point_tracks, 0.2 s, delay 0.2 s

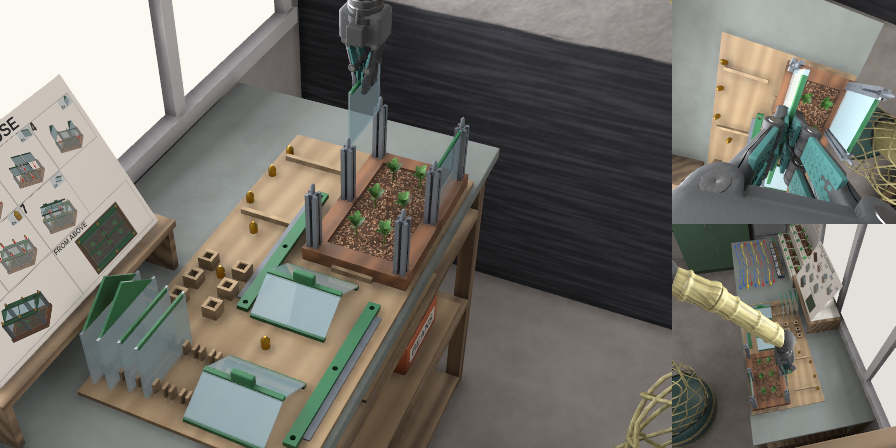R 53 -266 1736, 1 76 65, 90 27 -33, 3. Camera 1188, -1 -76 -65
0: (364.6, 19.3, 1.658)
1: (358.1, 76.8, 1.740)
2: (369.7, 79.5, 1.732)

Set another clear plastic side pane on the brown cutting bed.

0: (364.8, 22.8, 1.664)
1: (359.1, 80.1, 1.745)
2: (369.1, 82.5, 1.738)
